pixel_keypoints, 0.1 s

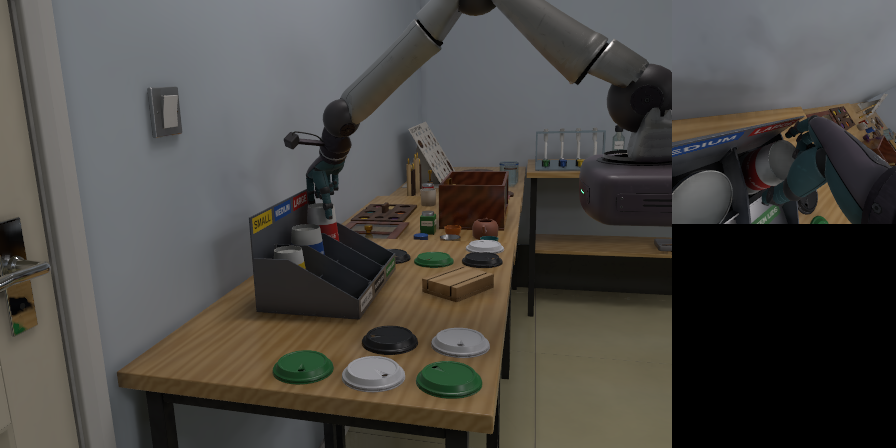R -35 -33 1376, 5 97 23, -38 -20 90, 60, tips 15 -5 124, 15 98 125, 6 43 74, -10 41 66, -21 39 59. Base. Camera 427, -5 -97 -22

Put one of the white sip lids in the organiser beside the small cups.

R480395499490477501477469496t500501500i500500500m500500500r500500500l500500500 B500500500
